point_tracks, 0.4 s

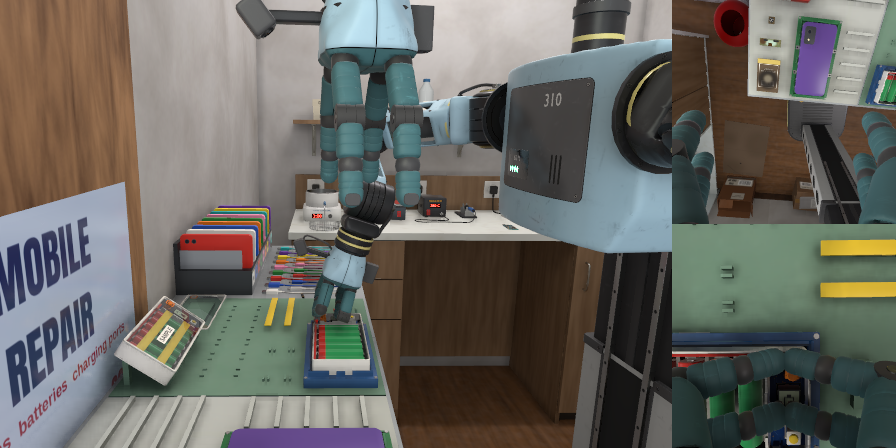R -20 166 809, -33 93 18, -3 -20 98, 0, tips 19 -6 109, 19 7 109, -19 6 102, -19 -5 102. L 20 -37 371, -1 98 20, -12 -20 97, 112, tips 19 66 131, 19 -66 131, -19 -66 131, -19 66 131. Base. Camera 351, 1 -98 -20
0: (346.8, 256.5, 0.788)
1: (322.9, 324.4, 0.799)
2: (322.8, 319.6, 0.819)
3: (0.019, -0.006, 0.109)
4: (0.019, 0.007, 0.109)
5: (-0.019, 0.006, 0.102)
6: (-0.019, -0.005, 0.102)
10: (364.9, 7.8, 0.347)
11: (348.6, 167.2, 0.435)
12: (379.2, 185.3, 0.307)
13: (0.019, 0.066, 0.131)
14: (0.019, -0.066, 0.131)
15: (-0.019, -0.066, 0.131)
16: (-0.019, 0.066, 0.131)
base: (0.000, 0.000, 0.000)

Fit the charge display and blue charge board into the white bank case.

0: (348.0, 245.9, 0.790)
1: (322.7, 313.6, 0.800)
2: (322.6, 308.4, 0.822)
3: (0.019, -0.012, 0.109)
4: (0.019, 0.012, 0.108)
5: (-0.019, 0.014, 0.108)
6: (-0.019, -0.013, 0.108)
10: (364.0, 7.3, 0.347)
11: (347.8, 166.6, 0.435)
12: (378.0, 184.3, 0.307)
